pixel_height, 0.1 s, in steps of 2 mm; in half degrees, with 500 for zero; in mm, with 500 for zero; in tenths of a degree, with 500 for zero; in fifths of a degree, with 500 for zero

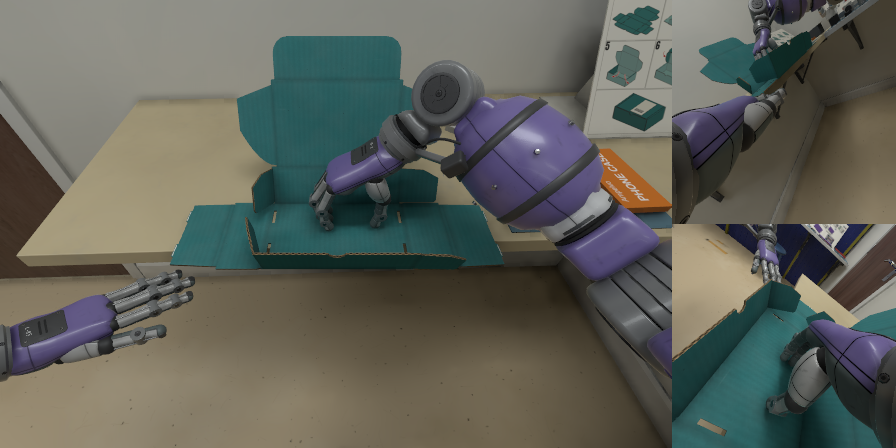R 23 367 349, -1 100 1, -100 -1 0, 56, tips 15 10 124, 21 81 125, 4 81 125, -12 82 122. L -272 452 191, 31 92 24, -72 39 -57, 30, tips 55 -104 74, 27 -144 96, 4 -154 102, -18 -145 97. Base. Head 0 47. Camera 1144, 0 73 68, 100 0 0

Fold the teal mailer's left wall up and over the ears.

R351226382499500499499t500502500i500500501m500500501r500500500 L153329345500500500499t500500500i500500500m500500499r500500500 B500500500
